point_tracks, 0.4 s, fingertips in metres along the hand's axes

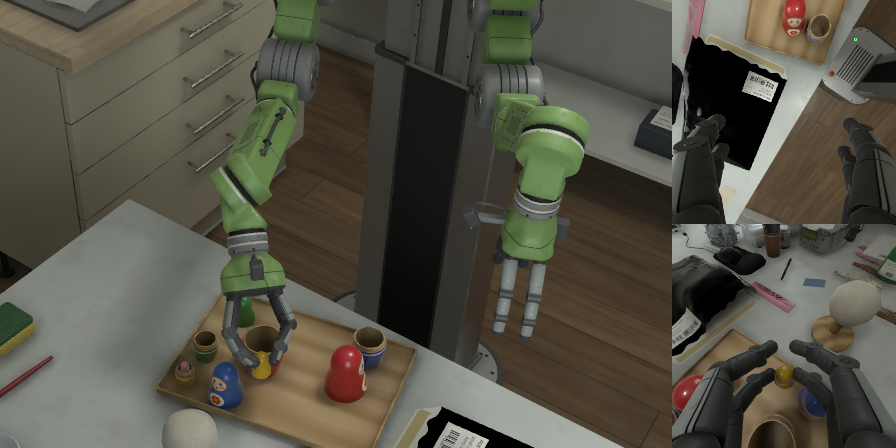R -107 192 1497, 13 99 -8, -97 11 -21, 12, tips 18 -14 147, 18 14 146, -18 17 147, -18 -17 148. L 243 95 1433, -10 78 62, 12 -61 78, 126, tips 18 74 147, 18 -74 147, -18 -74 147, -18 74 147. Base. Camera 1247, 5 -76 -65
0: (250.8, 273.6, 1.507)
1: (272.1, 354.5, 1.500)
2: (250.3, 357.6, 1.493)
3 thumb: (0.018, -0.014, 0.147)
4 index: (0.018, 0.014, 0.146)
5 middle: (-0.018, 0.017, 0.147)
6 ring: (-0.018, -0.017, 0.148)
10: (529.1, 223.9, 1.358)
11: (510.0, 257.7, 1.490)
12: (511.5, 327.8, 1.376)
13 thumb: (0.018, 0.074, 0.147)
14 index: (0.018, -0.074, 0.147)
15 middle: (-0.018, -0.074, 0.147)
16 ring: (-0.018, 0.074, 0.147)
base: (0.000, 0.000, 0.000)

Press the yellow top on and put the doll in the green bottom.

0: (205.9, 259.9, 1.527)
1: (213.8, 342.1, 1.515)
2: (191.9, 341.6, 1.514)
4 index: (0.018, 0.014, 0.147)
5 middle: (-0.018, 0.007, 0.144)
6 ring: (-0.018, -0.006, 0.143)
10: (528.7, 223.9, 1.358)
11: (509.7, 257.9, 1.490)
12: (511.2, 327.9, 1.375)
